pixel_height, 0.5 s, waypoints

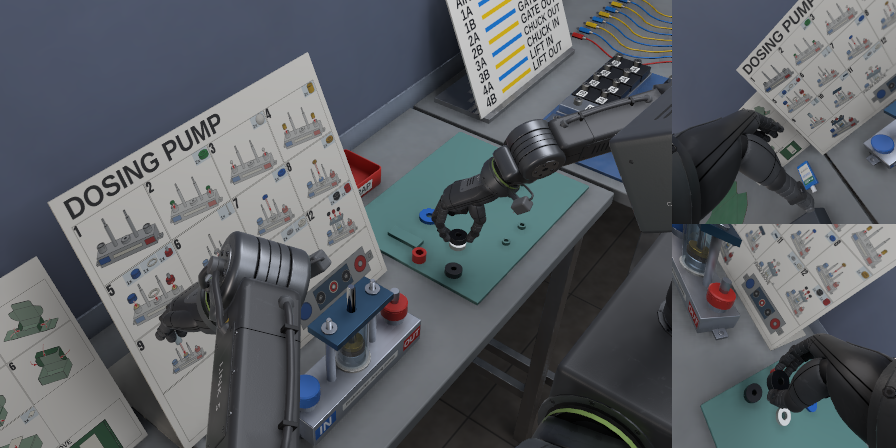R 182 832 917, 0 100 -1, -97 0 25, 23, tips 13 20 104, 20 55 105, 5 56 105, -8 36 47, -18 35 43. L -139 632 524, 0 100 0, 76 0 -65, 81, tips 13 10 103, 18 -89 104, 3 -90 105, -11 -90 102, -24 -88 86. Base. Camera 934, -1 66 75, 100 2 0

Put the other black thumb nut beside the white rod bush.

R468249034500500500485t501516496i499493498m500492497r500499501l500499500 L218345302 B500500500
